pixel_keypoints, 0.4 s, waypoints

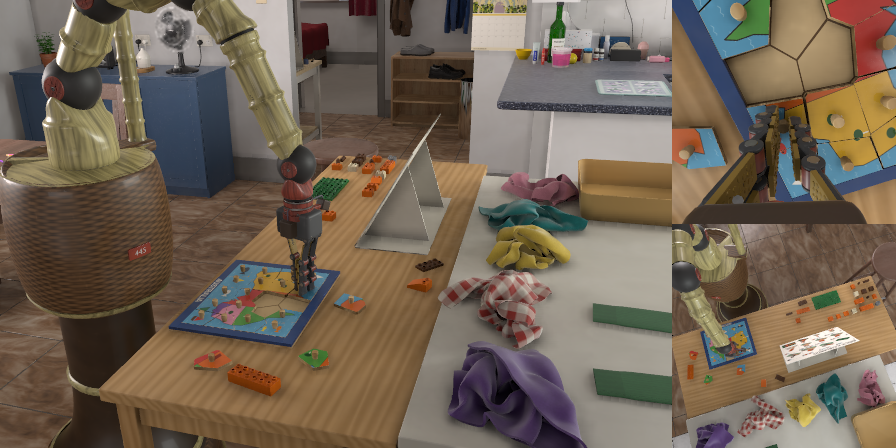R -75 133 1496, 2 92 38, -80 -21 56, 9. Base. Camera 725, -3 -92 -38

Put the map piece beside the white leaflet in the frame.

R463513500474590497458583503 B500500500
